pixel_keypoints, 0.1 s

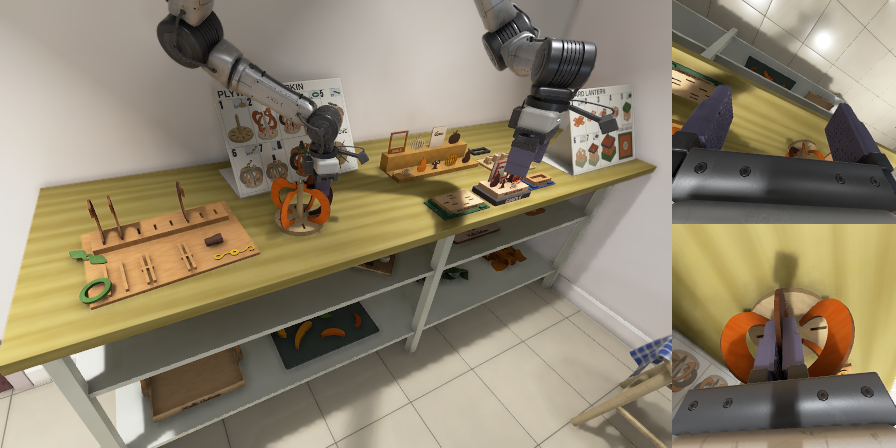R -39 -87 908, -8 81 59, 31 58 -75, 4. L 365 -121 681, -7 84 54, -65 37 -66, 94. Base. Camera 555, 7 -81 -59

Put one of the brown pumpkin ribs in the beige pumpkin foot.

R487386504483449500484453506 L711310500 B500500500
